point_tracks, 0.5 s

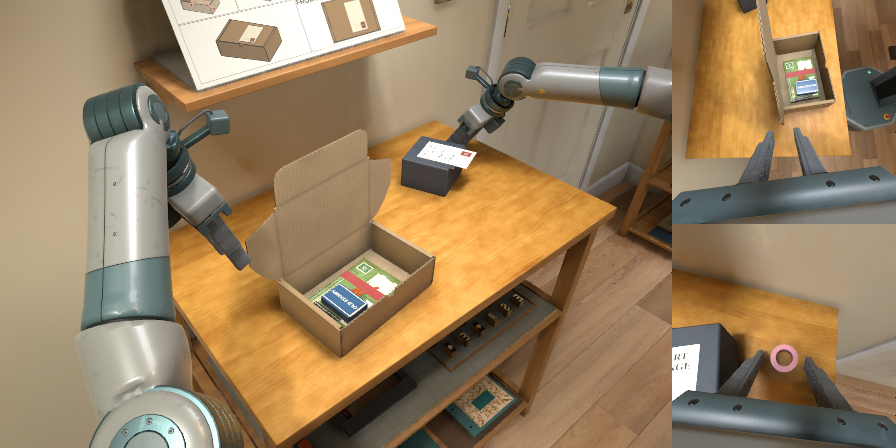R 298 -197 1283, -34 43 84, 73 -44 52, 74. L -153 41 740, 27 58 77, 69 44 -58, 36. Base. Camera 668, -3 -78 -62
0: (479.0, 117.3, 1.183)
1: (440.4, 152.6, 1.258)
2: (462.8, 139.3, 1.308)
10: (190.3, 200.8, 0.648)
11: (241.7, 260.3, 0.724)
12: (220.1, 242.3, 0.756)
base: (0.000, 0.000, 0.000)

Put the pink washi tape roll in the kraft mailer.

0: (478.5, 117.8, 1.184)
1: (444.6, 150.5, 1.269)
2: (458.1, 142.3, 1.299)
10: (190.1, 200.9, 0.649)
11: (241.5, 260.3, 0.724)
12: (220.0, 242.3, 0.757)
